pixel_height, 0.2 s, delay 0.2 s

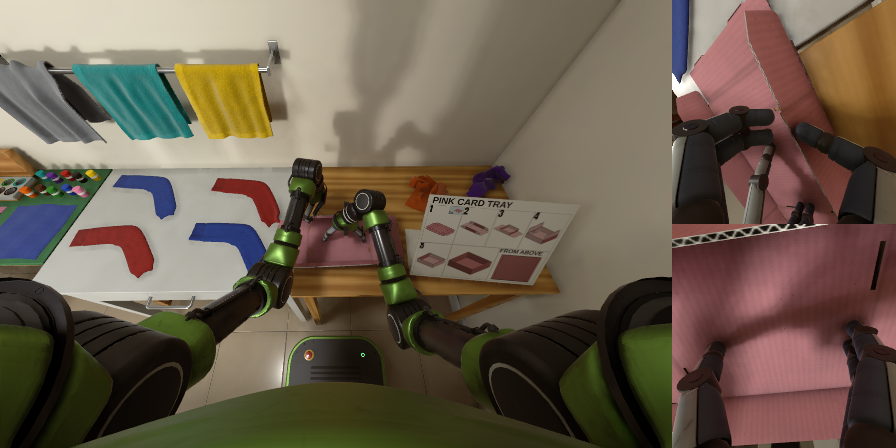R 33 754 416, 1 100 0, 100 -1 2, 126, tips 0 -76 145, 12 74 146, -12 74 147. L -96 722 487, -20 93 -31, 51 37 78, 20, tips 0 20 126, 12 -17 128, -12 -17 128. Base. Head 0 57. Camera 770, 0 84 54, 100 0 0

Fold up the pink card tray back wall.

R344239006499502498492t500508503i500496501m500497501 L311222037499500500496t500497501i500501501m500501501 B500500500
